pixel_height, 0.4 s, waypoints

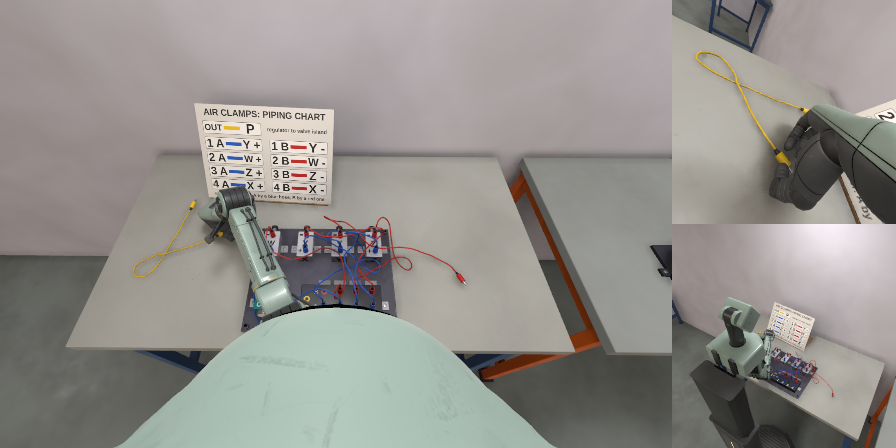R -359 809 511, 0 100 0, -81 0 58, 13, tips 22 34 128, 23 79 130, 8 53 89, -13 48 80. Base. Head 0 56. Camera 811, 0 83 56, 100 0 0

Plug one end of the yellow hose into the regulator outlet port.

R221216066500500500501t500499500i501501500m500500500r500500500 B500500500
